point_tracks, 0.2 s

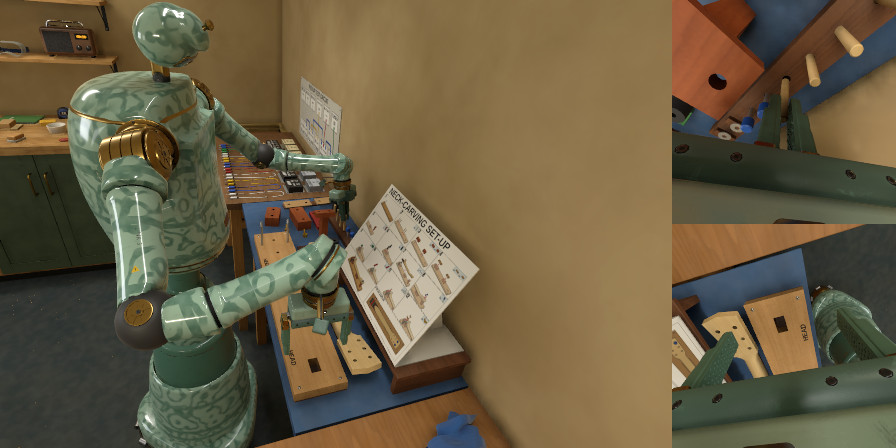R -42 242 754, -8 86 51, -96 8 -28, 110. L 34 -27 1440, 8 91 40, 64 -35 68, 9. Base. Camera 1656, 8 -86 -51
0: (318.2, 297.0, 0.693)
1: (344.8, 336.1, 0.773)
2: (283.1, 346.8, 0.736)
10: (341.5, 186.9, 1.392)
11: (346.0, 214.9, 1.450)
12: (341.5, 217.4, 1.430)
base: (0.000, 0.000, 0.000)

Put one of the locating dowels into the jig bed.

0: (318.1, 297.1, 0.693)
1: (344.8, 336.2, 0.773)
2: (283.0, 346.8, 0.736)
10: (341.5, 177.7, 1.356)
11: (345.4, 207.2, 1.410)
12: (342.1, 208.9, 1.396)
base: (0.000, 0.000, -0.001)
